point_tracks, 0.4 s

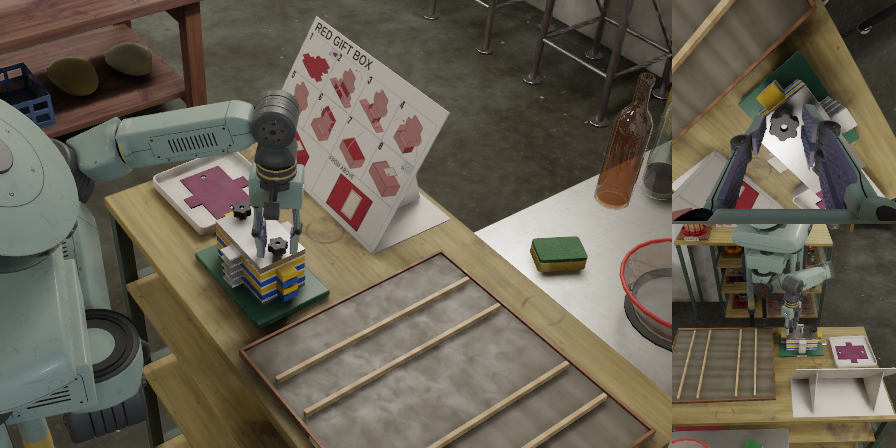R -98 31 1502, -3 76 64, -100 -6 3, 41. Base. Camera 1126, 3 -76 -65
0: (275.9, 184.6, 1.425)
1: (294.9, 242.4, 1.501)
2: (258.8, 240.0, 1.503)
base: (0.000, 0.000, 0.000)

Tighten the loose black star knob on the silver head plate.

0: (275.4, 184.4, 1.424)
1: (289.4, 232.5, 1.519)
2: (263.5, 249.7, 1.484)
